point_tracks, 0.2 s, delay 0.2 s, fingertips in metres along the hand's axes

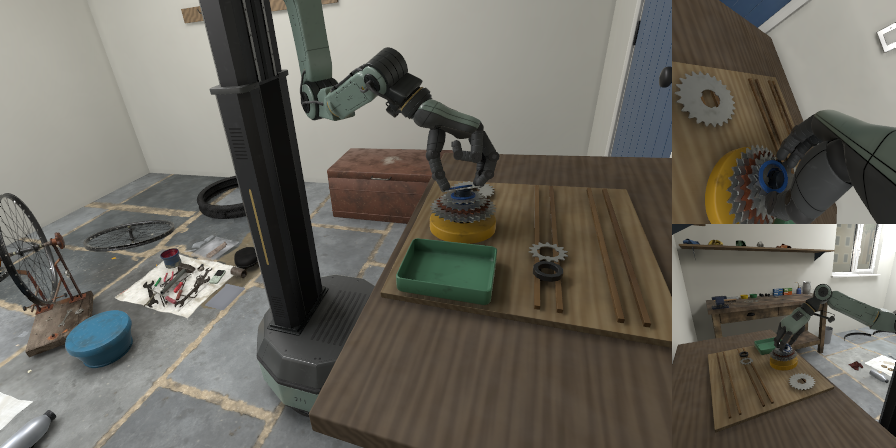R 250 -87 799, 14 99 6, 98 -13 -11, 47, tips 19 24 148, 30 90 150, 8 89 150, -13 49 73. Base. Camera 1298, -12 -87 -48
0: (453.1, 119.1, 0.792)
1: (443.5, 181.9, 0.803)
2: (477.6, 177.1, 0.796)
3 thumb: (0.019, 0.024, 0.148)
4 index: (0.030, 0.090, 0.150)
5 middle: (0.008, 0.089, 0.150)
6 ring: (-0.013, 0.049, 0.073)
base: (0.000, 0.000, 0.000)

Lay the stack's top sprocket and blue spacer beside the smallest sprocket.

0: (454.5, 117.8, 0.783)
1: (447.6, 180.8, 0.801)
2: (473.8, 177.3, 0.795)
3 thumb: (0.020, 0.038, 0.146)
4 index: (0.030, 0.085, 0.149)
5 middle: (0.008, 0.083, 0.148)
6 ring: (-0.013, 0.050, 0.069)
